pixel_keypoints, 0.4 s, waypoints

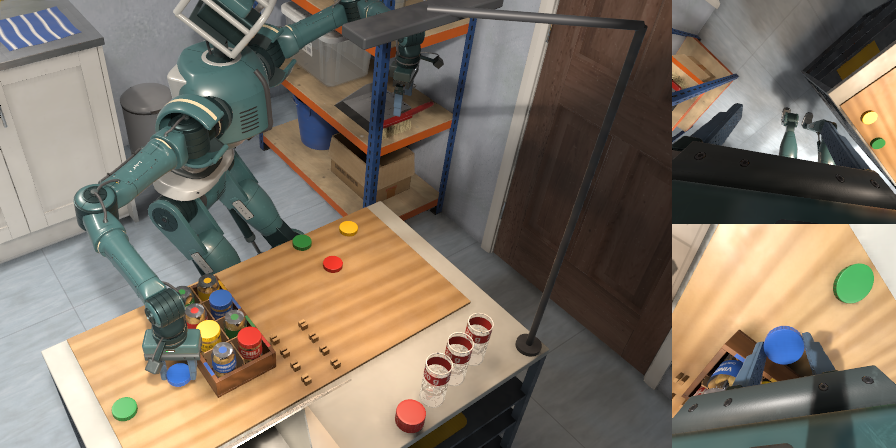R -335 318 1450, -3 75 66, -100 0 -4, 51. L 193 -354 1965, -4 74 67, -33 62 -71, 110. Base. Camera 1292, 4 -74 -67

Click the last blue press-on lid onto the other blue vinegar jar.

R376606469396664471366665471 L570260500 B500500500
